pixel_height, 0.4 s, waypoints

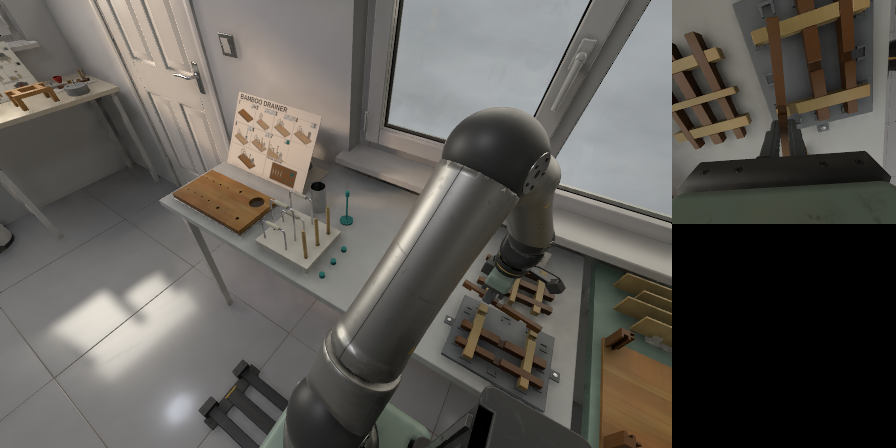R 386 649 399, 0 100 0, -70 0 -72, 11. Base. Camera 729, 0 70 71, 100 0 0

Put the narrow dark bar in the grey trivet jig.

R499313057500479500489 B500500500
